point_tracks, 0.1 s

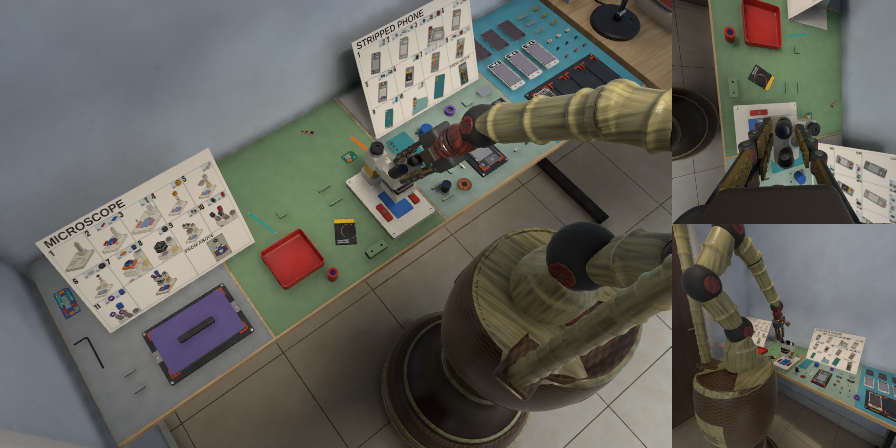R 165 -134 1246, -41 19 89, -51 -86 -5, 36. Base. Camera 2092, 3 -46 -89
0: (434.0, 150.7, 1.139)
1: (410.8, 176.6, 1.248)
2: (398.9, 156.1, 1.245)
base: (0.000, 0.000, 0.000)

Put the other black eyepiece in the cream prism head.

0: (441.2, 144.7, 1.119)
1: (416.4, 173.5, 1.226)
2: (407.0, 149.6, 1.229)
